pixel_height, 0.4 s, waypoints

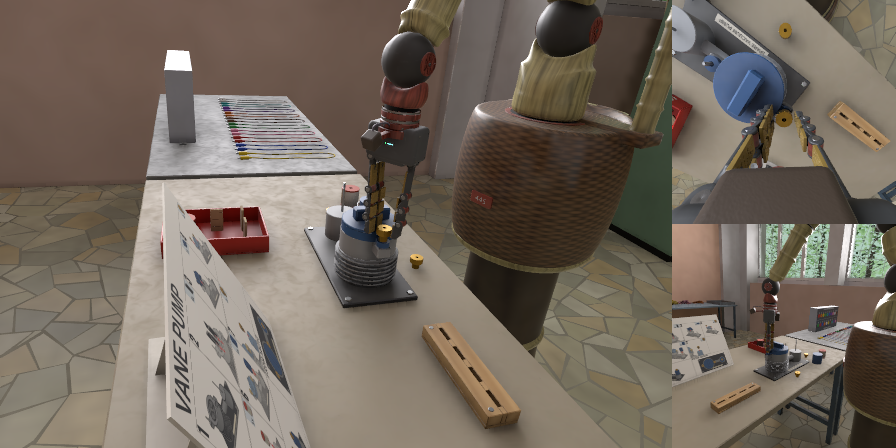R 115 360 776, -1 100 0, 82 1 -58, 34. Base. Camera 515, 3 43 90, 100 -7 0

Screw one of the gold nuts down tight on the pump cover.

R385222155500441500500 B500500500
